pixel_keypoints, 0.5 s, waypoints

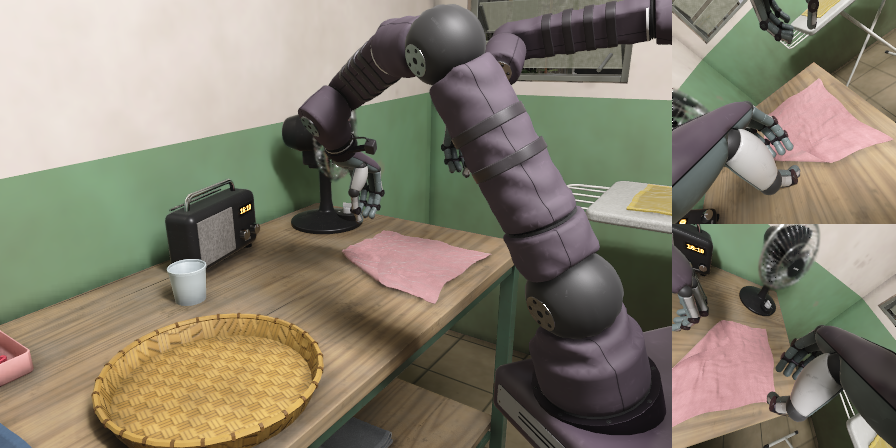R 266 -119 1178, 4 95 32, -30 -30 91, 32, tips 15 18 139, 21 65 140, 4 66 140, -12 67 136, -27 70 121. L 60 -20 1159, 4 95 32, -58 28 -76, 24, tips 15 -22 139, 21 -60 140, 4 -61 140, -12 -63 136, -27 -66 121. Camera 1339, -3 -95 -32

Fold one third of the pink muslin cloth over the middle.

R624331500630421497615412502t500499500i500502500m500500500r500500500l500500500 L534428618526504620543498611t500501500i500498500m500500499r500500500l500500500
